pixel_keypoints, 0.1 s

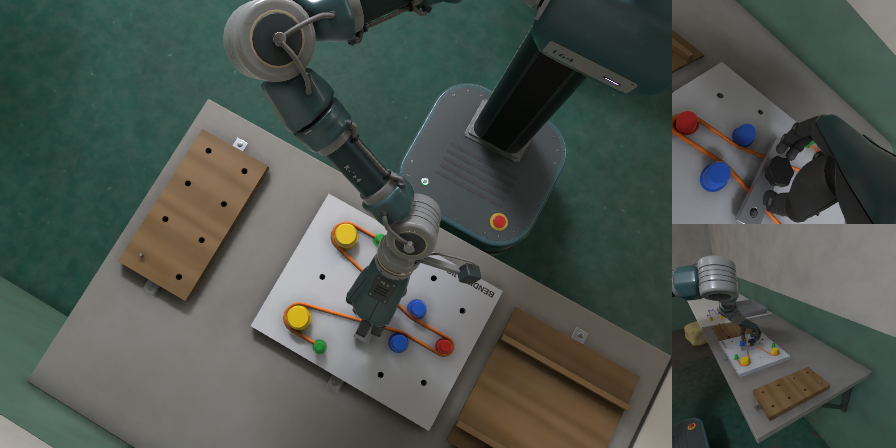R 75 135 1105, 1 17 98, -47 87 -15, 45, tips 15 16 125, 24 77 126, 6 77 125, -10 40 66, -21 39 60. Base. Camera 1184, 0 -18 -98

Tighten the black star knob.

R548613500543592500542648500t500500500i500500500m500500500r500500500l500500499 B500500500
